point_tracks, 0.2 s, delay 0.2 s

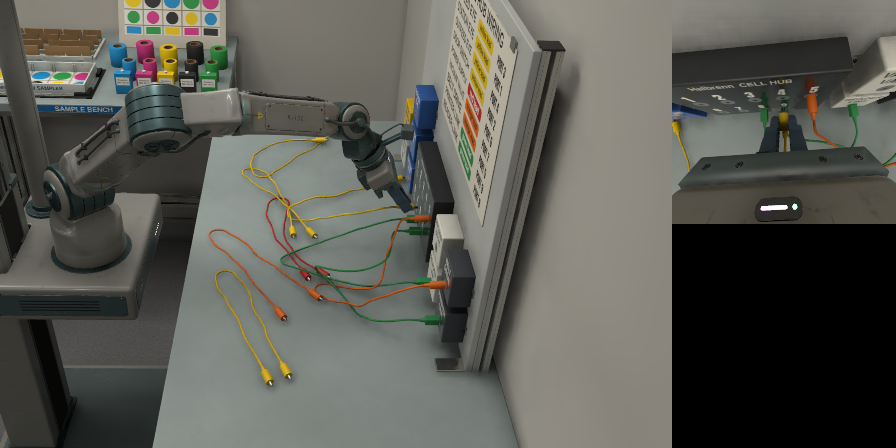R 138 -42 1481, 54 66 52, 5 59 -80, 12. Base. Camera 968, 4 -81 -59
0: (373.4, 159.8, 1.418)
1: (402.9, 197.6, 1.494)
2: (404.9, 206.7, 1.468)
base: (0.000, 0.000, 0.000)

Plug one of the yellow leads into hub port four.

0: (378.6, 159.3, 1.418)
1: (408.9, 198.4, 1.488)
2: (410.2, 204.1, 1.472)
